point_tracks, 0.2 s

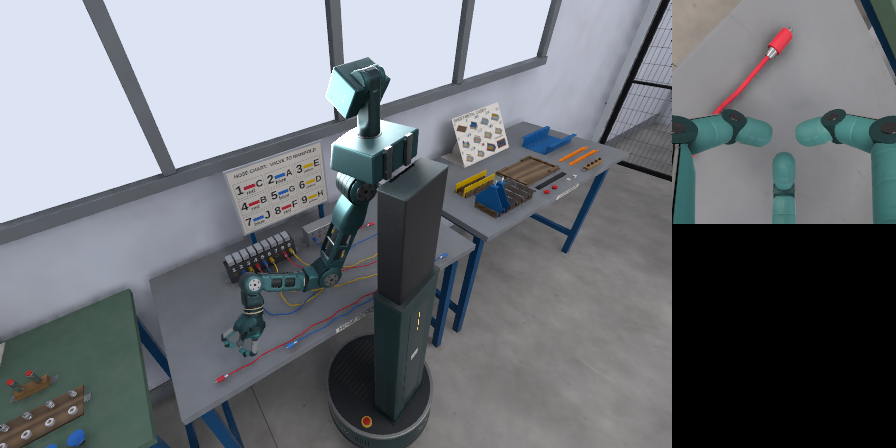R -328 411 1092, -48 79 39, -69 -61 39, 22, tips 0 -19 136, 16 9 137, -17 10 136. Base. Camera 1030, -8 -78 -62
0: (250.1, 322.3, 1.046)
1: (240.1, 351.2, 1.084)
2: (233.0, 341.7, 1.101)
3: (0.000, -0.019, 0.136)
4: (0.016, 0.009, 0.137)
5: (-0.017, 0.010, 0.136)
base: (0.000, 0.000, 0.000)

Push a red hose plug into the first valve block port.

0: (247.6, 330.6, 1.033)
1: (239.2, 361.4, 1.067)
2: (230.7, 352.9, 1.080)
3: (0.000, -0.019, 0.137)
4: (0.017, 0.010, 0.136)
5: (-0.017, 0.010, 0.137)
